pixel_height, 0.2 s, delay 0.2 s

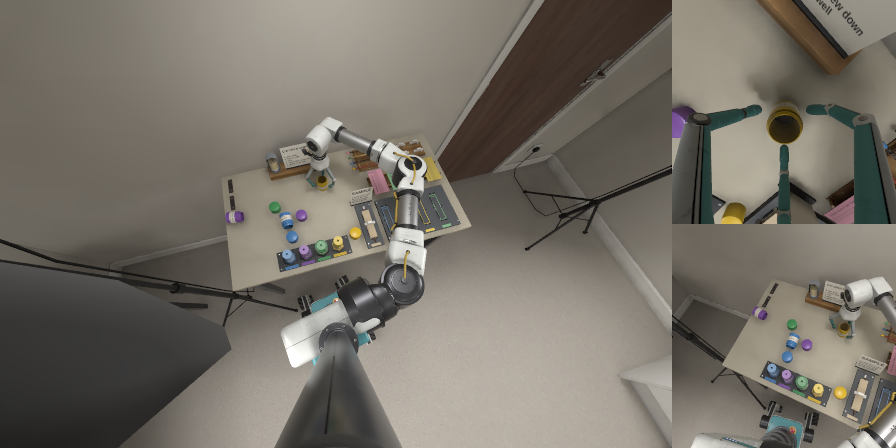R -72 965 596, -1 100 0, 89 1 45, 78, tips 0 -45 200, 39 23 199, -39 23 199. Camera 1017, 0 93 36, 100 0 0

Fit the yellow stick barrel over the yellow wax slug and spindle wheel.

R321180051500500500499t500500500i500500500m501500500
